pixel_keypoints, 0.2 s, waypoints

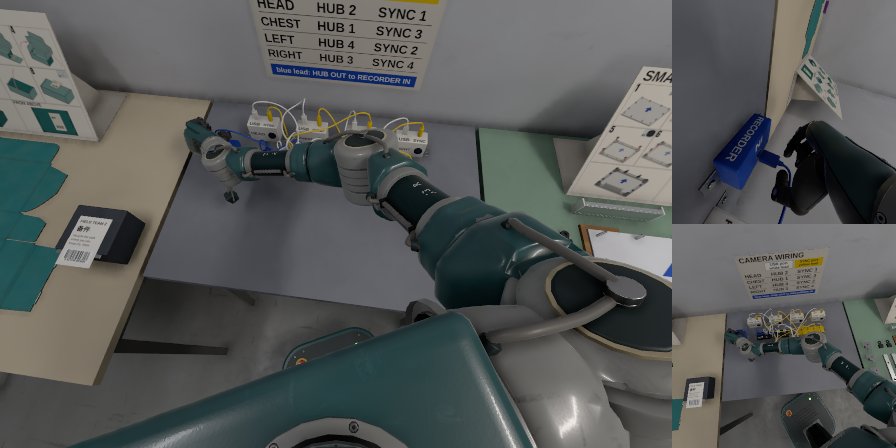R -317 -243 773, 8 -64 76, -100 -7 5, 10, tips 16 29 107, 17 64 109, 6 44 64, -10 42 57, -22 41 51. Base. Head -18 65. Camera 676, 0 -41 -91

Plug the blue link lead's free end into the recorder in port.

R359392500384362500375361500t501502500i501498500m500500508r500498508l501498507 B500500500
